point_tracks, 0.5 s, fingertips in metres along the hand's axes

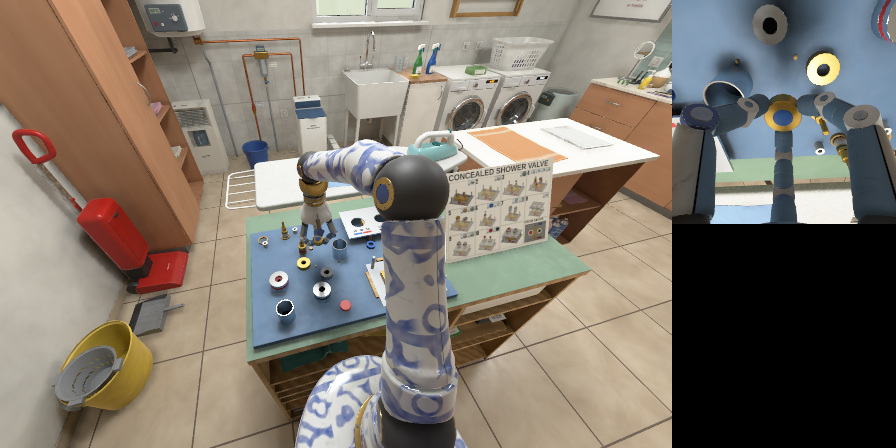R -57 45 776, 0 73 69, -94 -23 24, 29, tips 0 -23 146, 19 11 146, -19 11 146. Base. Camera 686, 0 -73 -68
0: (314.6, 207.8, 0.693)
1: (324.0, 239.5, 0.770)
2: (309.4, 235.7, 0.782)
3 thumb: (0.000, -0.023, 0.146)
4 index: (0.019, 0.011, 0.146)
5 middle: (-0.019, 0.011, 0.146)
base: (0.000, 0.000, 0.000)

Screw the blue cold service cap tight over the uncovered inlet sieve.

0: (358.7, 211.0, 0.691)
1: (361.4, 239.4, 0.777)
2: (351.1, 241.9, 0.769)
3 thumb: (0.000, -0.014, 0.142)
4 index: (0.008, 0.004, 0.141)
5 middle: (-0.009, 0.005, 0.141)
